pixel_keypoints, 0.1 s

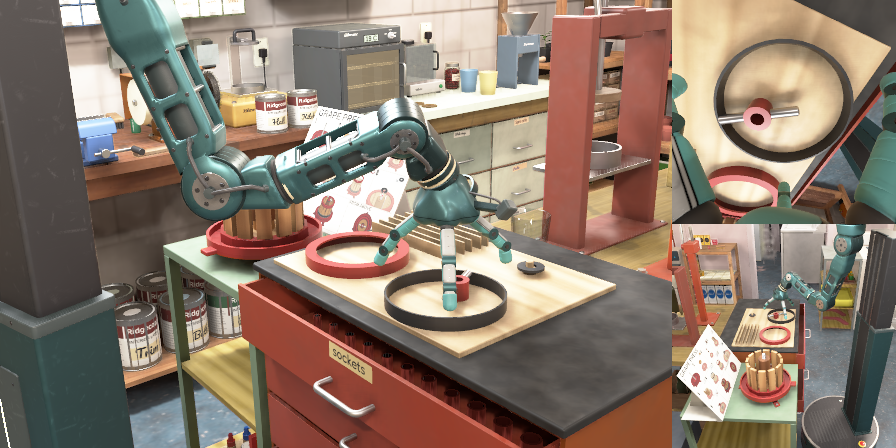R 159 81 1104, 4 95 31, -90 17 -40, 148, tips 0 -108 135, 95 55 138, -95 55 138. Base. Camera 481, -4 -95 -32

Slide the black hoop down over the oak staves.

R608483506654582506557617506t500500501i500500500m500500500
